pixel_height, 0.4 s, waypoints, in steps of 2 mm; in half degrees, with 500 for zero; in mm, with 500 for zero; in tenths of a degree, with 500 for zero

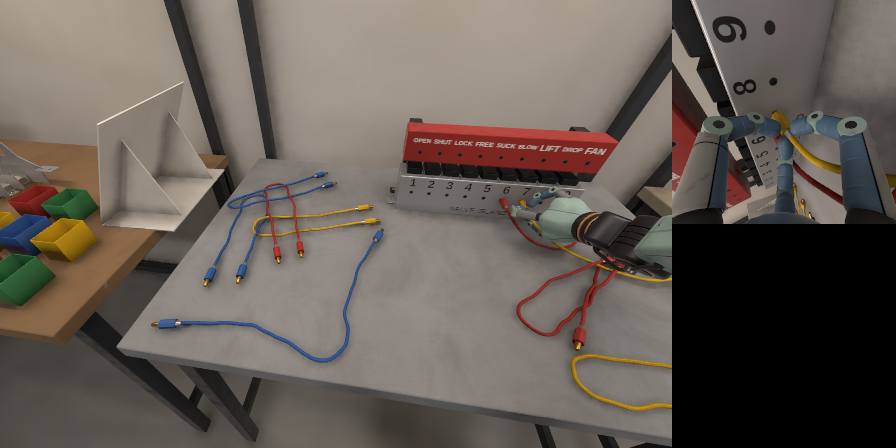R 448 398 517, -11 40 91, -54 74 -39, 12, tips 0 -12 131, 13 9 133, -10 8 132. Base. Camera 1318, 0 66 75, 100 0 0

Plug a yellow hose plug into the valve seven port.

R524204461500500500488t500510494i483489488m515489489 B500500500
